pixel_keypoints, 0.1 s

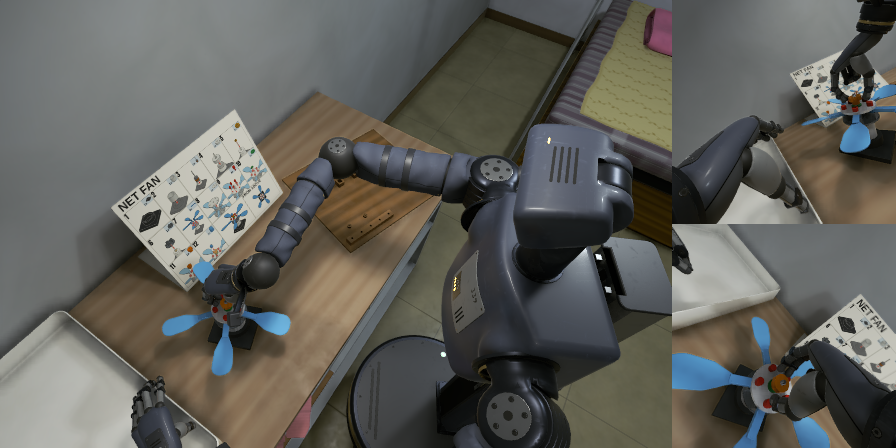R -263 188 991, -5 56 83, -96 -26 12, 35, tips 15 22 124, 24 71 125, 6 72 125, -10 41 62, -22 39 57. L -337 375 862, -14 0 99, 58 81 8, 96, tips 15 12 123, 21 -106 124, 4 -106 125, -12 -107 122, -28 -104 102. Base. Camera 1088, 5 -57 -82

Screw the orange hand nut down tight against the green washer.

R381580501403612508377617493t499499500i500500500m500500500r500500502l500500501 L322809500355799500321734500 B500500500
